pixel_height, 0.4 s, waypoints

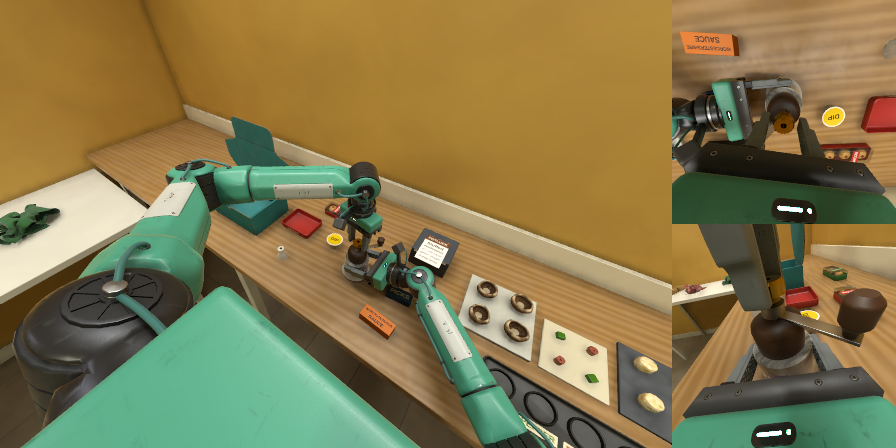R 60 631 480, -79 25 56, 58 0 82, 73. L 63 542 477, 0 100 0, -67 0 74, 41. Base. Head 37 44. Camera 689, 0 70 71, 100 0 0

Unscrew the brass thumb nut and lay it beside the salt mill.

R355259059501500500492 L357241146500471500480 B500500500
